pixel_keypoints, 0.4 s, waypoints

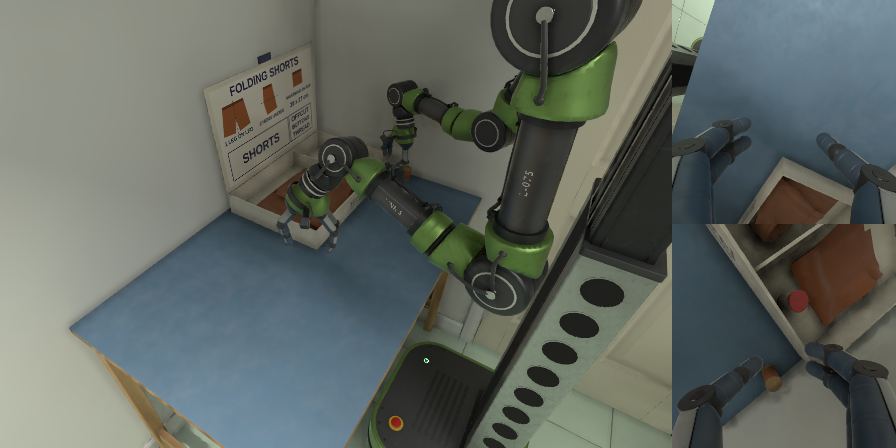R 198 -230 1380, -18 51 84, -46 -80 39, 46, tips 0 -32 145, 12 31 146, -12 31 147. L -61 39 886, -2 77 64, -99 -9 7, 70, tips 0 45 146, 12 -43 147, -12 -43 147. Base. Camera 822, 2 -76 -65

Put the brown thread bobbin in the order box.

R574365511575410514557394508t500500500i500500500m500500500 L471460500t500500500i500500500m500500500 B500500500
